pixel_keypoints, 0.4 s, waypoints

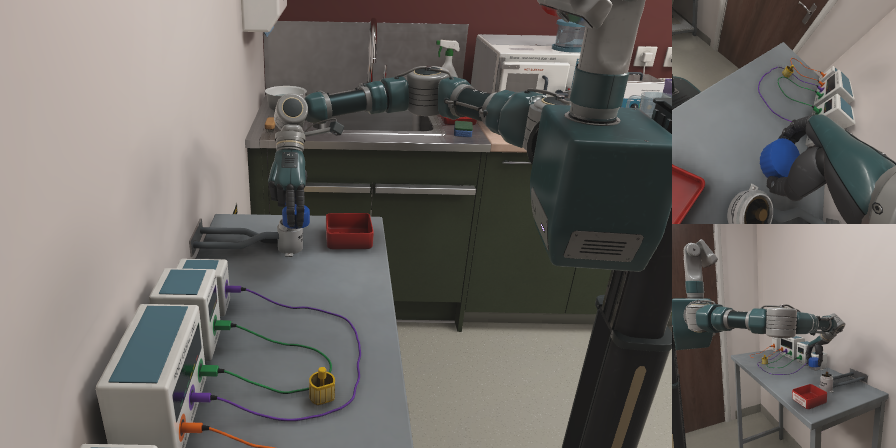R -87 -21 1277, -2 89 45, 1 45 -89, 52, tips 16 13 124, 24 80 125, 6 80 125, -10 42 56, -22 42 51. Base. Camera 685, 2 -89 -45

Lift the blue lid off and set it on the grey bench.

R463428484468497480459514491t501526495i498486498m499486497r500499500l501499500 B500500500
